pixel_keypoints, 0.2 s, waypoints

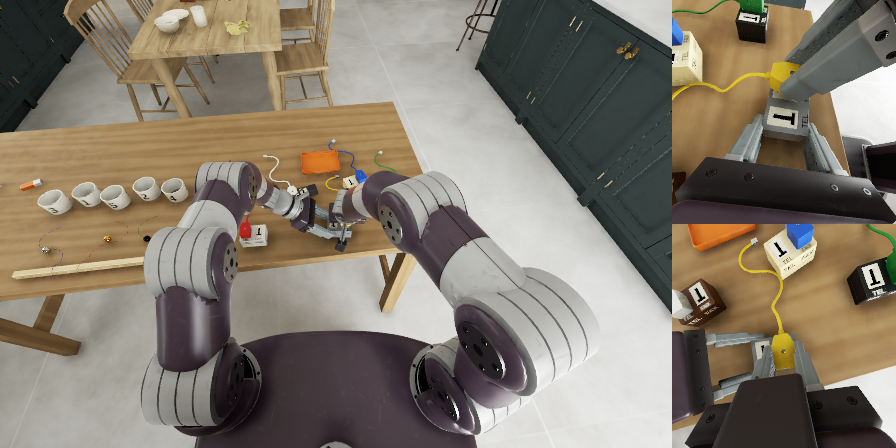R 29 -18 853, 0 10 99, 100 2 0, 29. L -23 6 895, 74 38 55, -1 83 -56, 54. Camera 765, 0 -56 -83

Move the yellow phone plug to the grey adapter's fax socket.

R510485512503492510516493510 L461479501491516505492490498
